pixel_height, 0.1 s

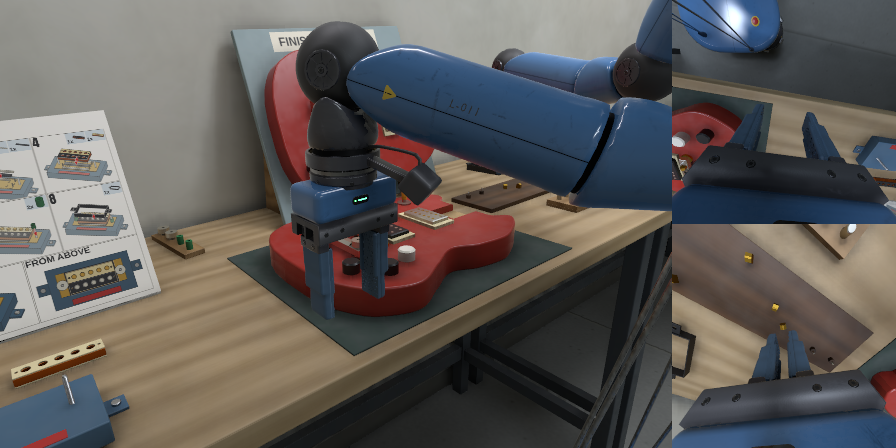R 374 280 1080, 0 100 -1, -20 -1 -98, 16. L 2 240 439, 0 100 0, -81 0 -58, 55. Base. Camera 340, -2 35 94, 100 5 0

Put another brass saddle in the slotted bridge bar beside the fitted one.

R501168057500499500500 L348292100 B500500500
